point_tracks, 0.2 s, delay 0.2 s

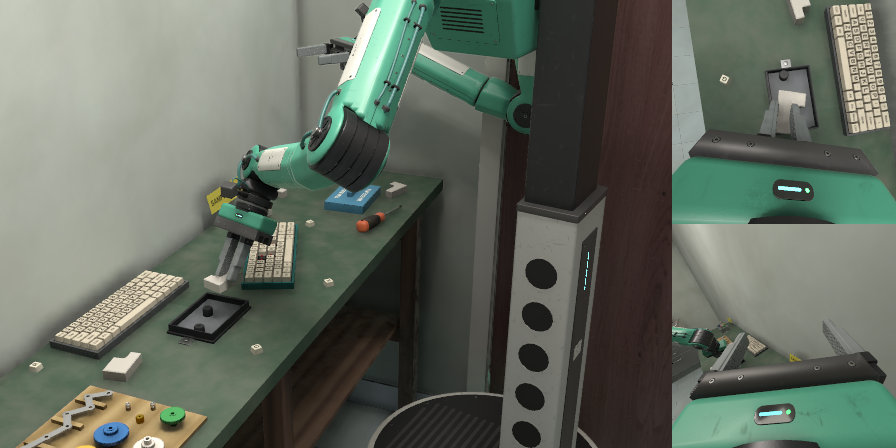R -55 -389 1950, -90 20 -39, -44 -32 84, 110. L -201 90 1563, -35 94 -4, -76 -25 60, 18. Camera 801, -1 -92 -40
0: (357.3, 48.6, 1.997)
1: (323.2, 59.3, 1.895)
2: (299.9, 50.8, 2.005)
10: (249.1, 211.1, 1.568)
11: (219.5, 268.8, 1.574)
12: (233.4, 274.7, 1.552)

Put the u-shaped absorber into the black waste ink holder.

0: (357.3, 48.7, 1.997)
1: (323.2, 59.3, 1.895)
2: (299.9, 50.9, 2.005)
10: (250.7, 208.2, 1.608)
11: (227.2, 267.7, 1.601)
12: (244.4, 271.4, 1.586)
